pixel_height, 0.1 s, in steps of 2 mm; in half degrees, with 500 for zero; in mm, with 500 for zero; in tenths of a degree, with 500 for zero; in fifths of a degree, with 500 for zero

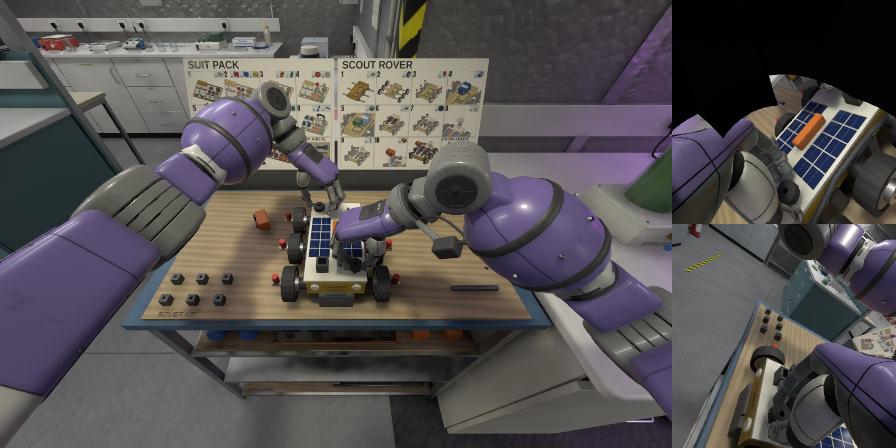R 36 355 261, -1 100 3, -96 -2 27, 17, tips 15 30 125, 24 63 125, 6 62 125, -10 43 56. L -38 362 428, 0 100 1, -94 -1 35, 35, tips 15 -22 125, 23 -72 125, 7 -72 126, -10 -40 66. Base. Head 0 45. Camera 1322, 0 70 71, 100 0 0

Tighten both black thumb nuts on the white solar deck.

R355263482500500500485t501516495i499494498m500490496r500500500 L319204480500500500501t500500500i500500500m500499500r500500500 B500500500
